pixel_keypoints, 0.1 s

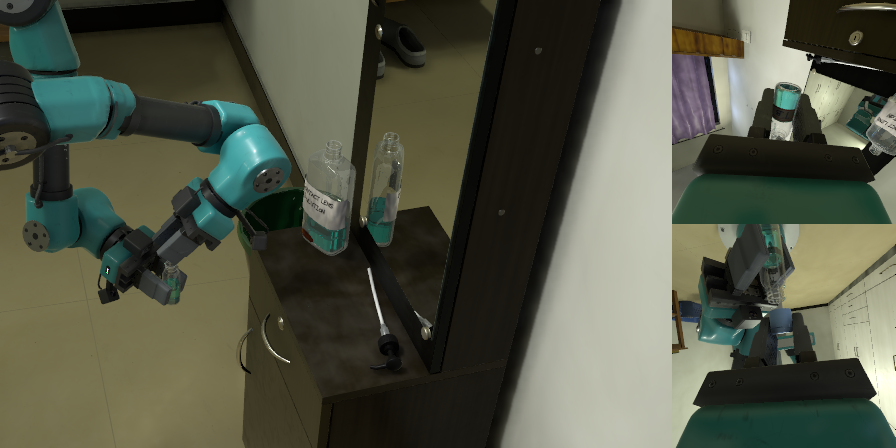R -251 34 1683, -72 66 22, 34 62 -71, 22. L -257 97 1741, 79 58 -21, 55 -49 68, 26. Camera 1254, 8 -77 -63

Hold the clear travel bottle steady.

R387454504330523502335543506 L278525500339586495331597505
